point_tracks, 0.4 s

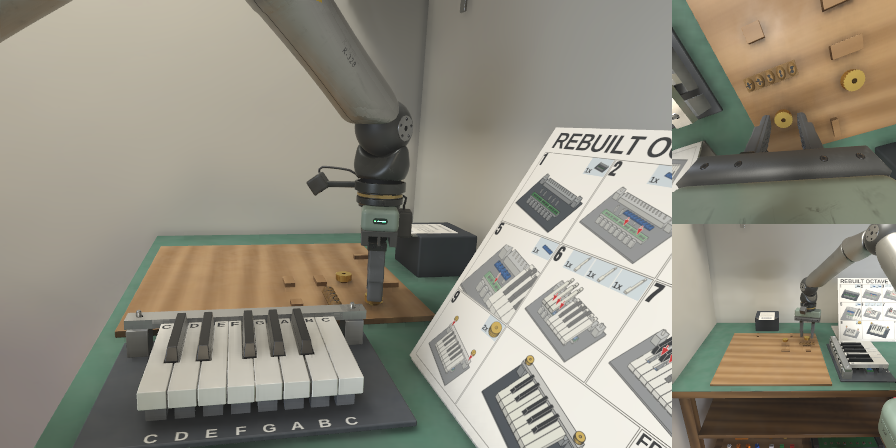R 55 90 688, -4 98 20, 5 -20 98, 37. Base. Camera 262, 4 -98 -21
0: (378.3, 202.8, 0.663)
1: (374.0, 292.7, 0.660)
2: (373.0, 279.7, 0.715)
base: (0.000, 0.000, 0.000)

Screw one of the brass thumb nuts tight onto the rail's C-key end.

0: (377.7, 209.9, 0.665)
1: (373.4, 299.6, 0.662)
2: (372.5, 286.0, 0.717)
